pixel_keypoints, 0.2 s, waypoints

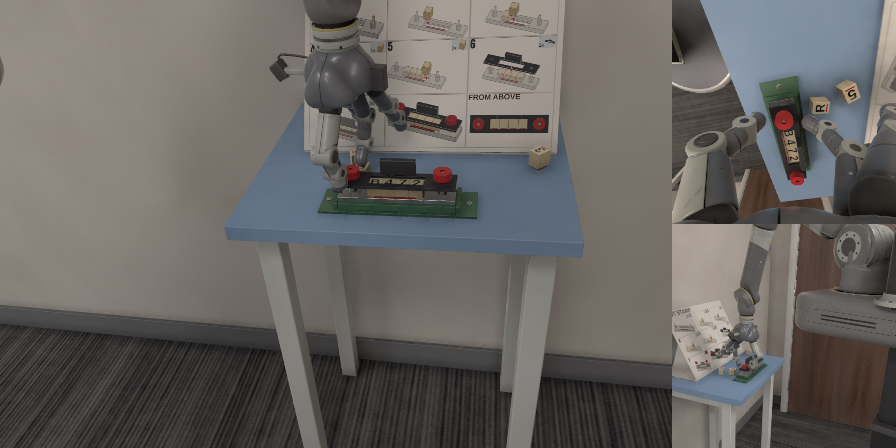R 20 -86 836, 11 81 58, 45 -56 70, 49, tips 0 -37 176, 30 122 159, 0 35 178, -30 122 159. Base. Camera 477, -11 -81 -57

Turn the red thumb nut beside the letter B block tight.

R504293500501428498524392502t500499500i500503498m500500500r500502499 B500500500
